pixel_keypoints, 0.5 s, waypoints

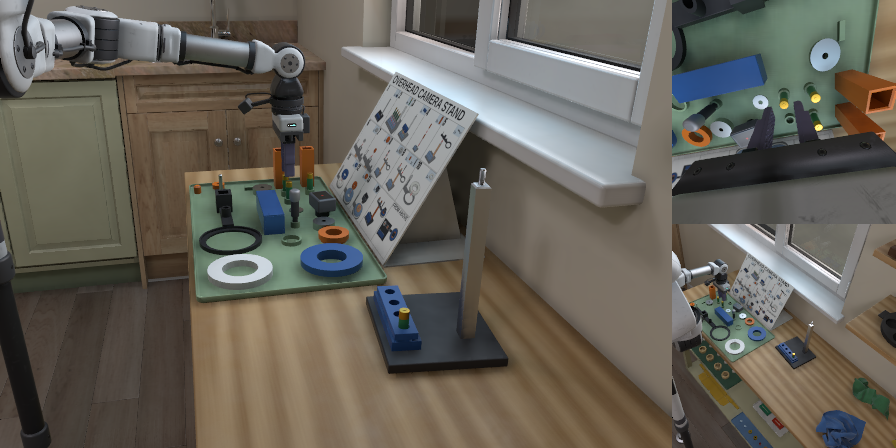R -102 -119 1330, -1 92 39, -23 -38 90, 28. Base. Camera 492, 1 -92 -39

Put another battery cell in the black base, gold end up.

R452359510454446510452434510 B500500500
